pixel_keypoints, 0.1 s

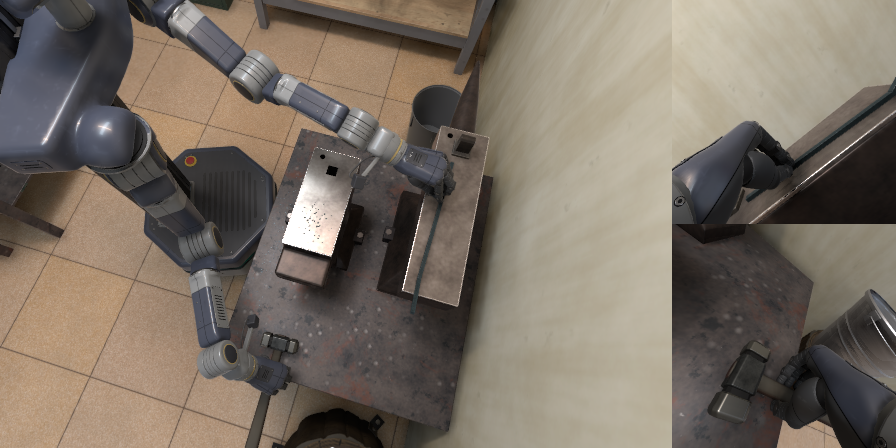R -164 383 1040, -9 28 96, 92 39 -3, 23, tips 14 25 124, 21 61 124, 5 64 124, -12 67 122, -28 61 109. L 229 -64 866, 50 48 72, -76 -15 63, 0, tips 13 -42 124, 21 -50 126, 4 -52 125, -12 -46 121, -28 -49 109. Camera 1646, 0 -32 -95

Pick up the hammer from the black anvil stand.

R435719503429708503446719503t500498500i500502500m500503500r500503500l500503500 L582410502597456502605458502t502496498i500502500m500502499r500501500l500500500
